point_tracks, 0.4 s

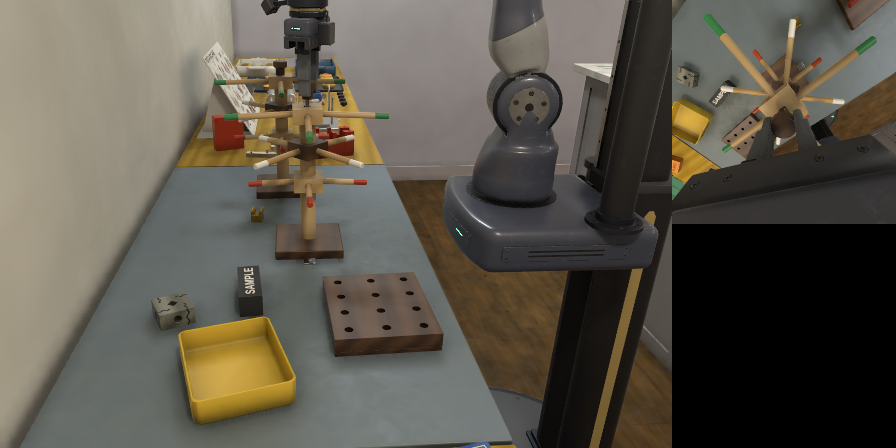R -50 -246 1068, -1 91 40, 30 -38 87, 27. Base. Camera 1323, 1 -91 -40
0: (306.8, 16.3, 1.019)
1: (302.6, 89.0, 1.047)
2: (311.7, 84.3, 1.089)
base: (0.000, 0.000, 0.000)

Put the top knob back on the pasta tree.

0: (307.7, 21.8, 1.023)
1: (306.0, 92.6, 1.063)
2: (309.7, 90.5, 1.081)
